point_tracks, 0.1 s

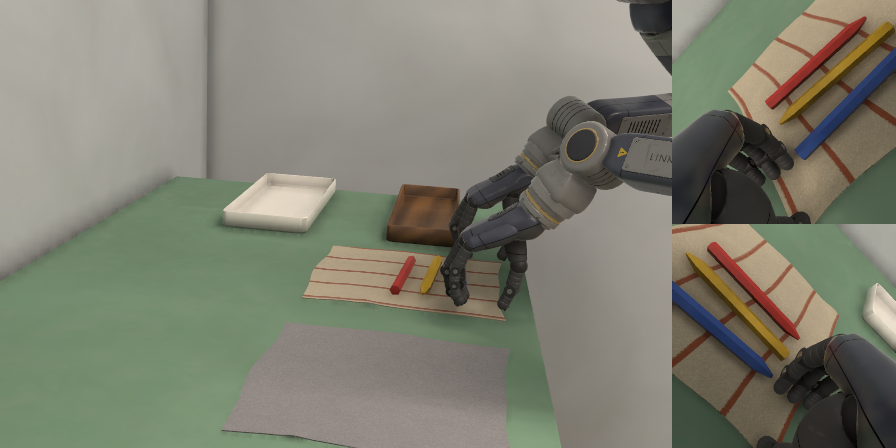R 232 41 1269, -8 96 27, -100 -8 -1, 38, tips 15 20 124, 21 73 125, 4 73 125, -13 74 121, -27 76 110. L 196 95 1076, -7 96 27, 93 16 -32, 38, tips 15 -21 125, 21 -74 125, 4 -73 125, -13 -74 122, -28 -76 109. Base. Camera 1176, 5 -96 -27
0: (494.2, 174.6, 1.236)
1: (502.4, 251.1, 1.269)
2: (465.3, 248.0, 1.268)
3: (0.015, 0.020, 0.124)
4: (0.021, 0.073, 0.125)
5: (0.004, 0.073, 0.125)
6: (-0.013, 0.074, 0.121)
7: (-0.027, 0.076, 0.110)
10: (494.5, 207.3, 1.044)
11: (504.6, 298.9, 1.067)
12: (461.4, 290.5, 1.086)
13: (0.015, -0.021, 0.125)
14: (0.021, -0.074, 0.125)
15: (0.004, -0.073, 0.125)
16: (-0.013, -0.074, 0.122)
17: (-0.028, -0.076, 0.109)
base: (0.000, 0.000, 0.000)

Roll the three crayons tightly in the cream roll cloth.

0: (493.3, 181.6, 1.239)
1: (501.3, 257.8, 1.272)
2: (464.4, 254.7, 1.271)
3: (0.016, 0.020, 0.124)
7: (-0.027, 0.075, 0.110)
10: (493.8, 215.6, 1.046)
11: (503.9, 306.8, 1.070)
12: (460.7, 298.2, 1.088)
16: (-0.013, -0.073, 0.122)
17: (-0.027, -0.076, 0.109)
